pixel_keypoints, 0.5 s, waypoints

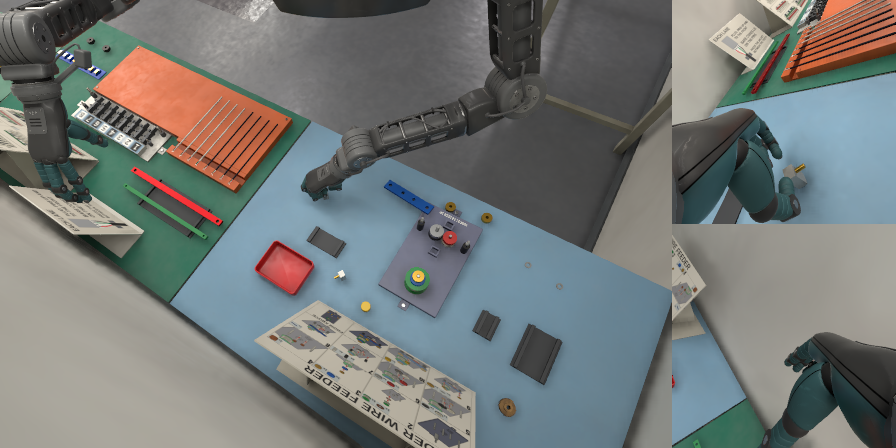R -449 -102 711, 10 40 91, -6 92 -40, 96, tips 15 -12 123, 21 106 124, 4 106 125, -13 107 122. L -33 -88 1068, 10 41 91, 99 -16 -4, 15, tips 17 -26 106, 17 -68 107, 6 -43 74, -10 -41 66. Base. Camera 974, -10 -40 -91

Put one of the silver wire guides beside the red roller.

R206356500 L482423518495454516480458517t500501501i500500500m500500500r500500499 B500500500
